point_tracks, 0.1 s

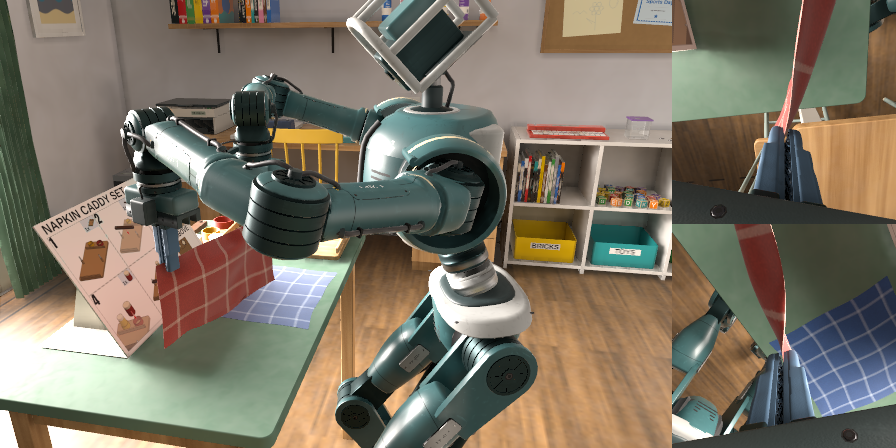R -147 -5 1027, 1 93 36, -85 -18 50, 2. L -261 60 858, 1 93 36, 85 18 -49, 2. Base. Camera 611, -1 -94 -35
0: (252.9, 157.7, 0.984)
1: (261.4, 221.2, 1.022)
2: (252.2, 219.1, 1.033)
10: (159.1, 187.8, 0.815)
11: (173.5, 262.6, 0.852)
12: (163.5, 259.5, 0.863)
base: (0.000, 0.000, 0.000)

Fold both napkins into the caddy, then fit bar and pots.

0: (253.0, 157.7, 0.985)
1: (262.0, 221.3, 1.022)
2: (251.7, 219.0, 1.034)
10: (159.3, 187.5, 0.816)
11: (174.3, 262.5, 0.852)
12: (162.9, 259.0, 0.865)
base: (0.002, -0.018, -0.081)
